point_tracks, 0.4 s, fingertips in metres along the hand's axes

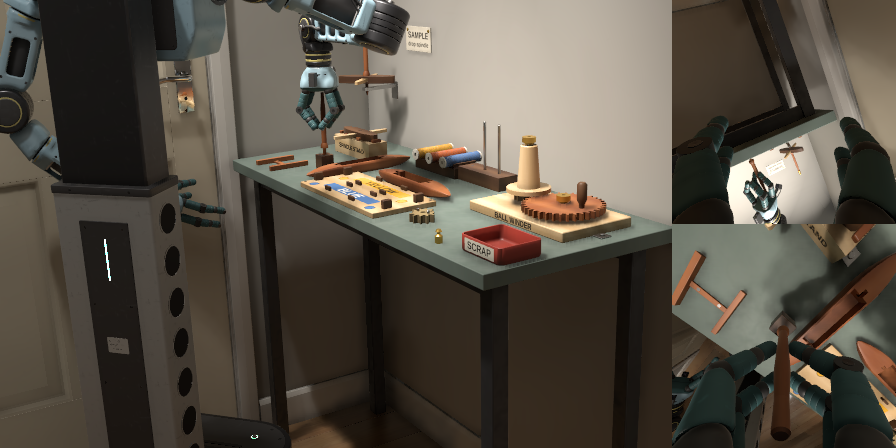R -35 -230 2152, 3 97 25, 95 5 -32, 10, tips 19 -14 129, 19 12 129, -19 9 128, -19 -10 128. L -314 -50 2195, 72 -3 69, -60 -53 60, 112, tips 19 66 131, 19 -66 131, -19 -66 131, -19 66 131. Base. Camera 1307, -5 -96 -29
0: (318.1, 71.2, 2.123)
1: (313.9, 123.4, 2.157)
2: (326.2, 123.6, 2.147)
3 thumb: (0.019, -0.014, 0.129)
4 index: (0.019, 0.012, 0.129)
5 middle: (-0.019, 0.009, 0.128)
6 ring: (-0.019, -0.010, 0.128)
10: (158.9, 202.7, 2.111)
11: (188.1, 187.9, 2.234)
12: (216.8, 216.5, 2.155)
13 thumb: (0.019, 0.066, 0.131)
14 index: (0.019, -0.066, 0.131)
15 middle: (-0.019, -0.066, 0.131)
16 ring: (-0.019, 0.066, 0.131)
base: (0.000, 0.000, 0.000)

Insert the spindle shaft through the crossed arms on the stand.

0: (318.0, 71.1, 2.123)
1: (311.2, 123.2, 2.159)
2: (328.8, 123.5, 2.145)
3 thumb: (0.019, -0.020, 0.131)
4 index: (0.019, 0.020, 0.131)
5 middle: (-0.019, 0.019, 0.131)
6 ring: (-0.019, -0.019, 0.131)
